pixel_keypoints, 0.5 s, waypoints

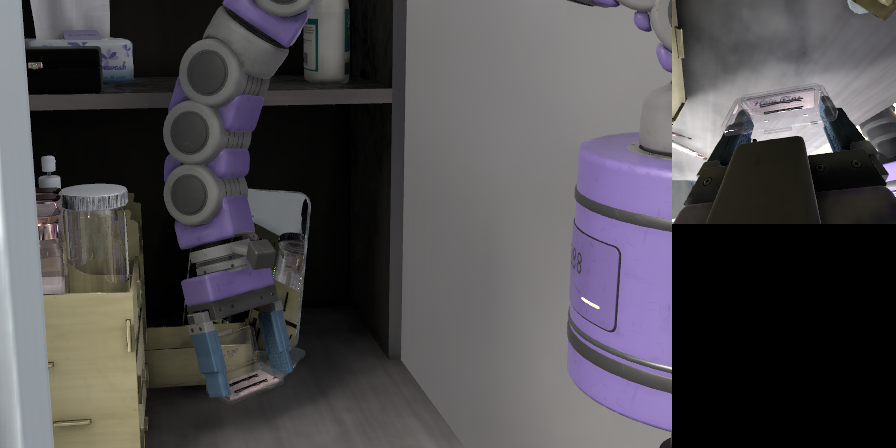R -97 172 1094, 24 97 -1, 68 -16 71, 85. Camera 484, 0 -97 -23

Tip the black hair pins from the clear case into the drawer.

R395519510374685533424650534
